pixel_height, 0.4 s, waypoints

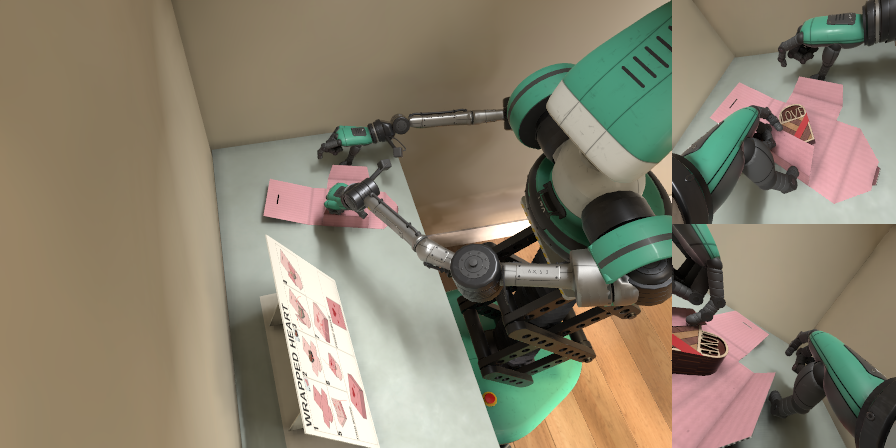R -12 1226 1076, -59 79 -17, -79 -61 -11, 41, tips 15 8 117, 15 85 118, 6 44 74, -10 40 66, -21 39 59. L 43 1220 906, 25 96 12, 74 -10 -66, 41, tips 15 -9 117, 16 -87 118, 6 -44 75, -10 -40 66, -21 -39 59. Base. Camera 1263, 0 82 57, 100 0 0

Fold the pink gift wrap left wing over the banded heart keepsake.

R329160036500500500501t500500500i500500500m500500500r500500500l500500499 L350212034498499498499t500501500i496502501m500500499r499500500l501500501 B500500500
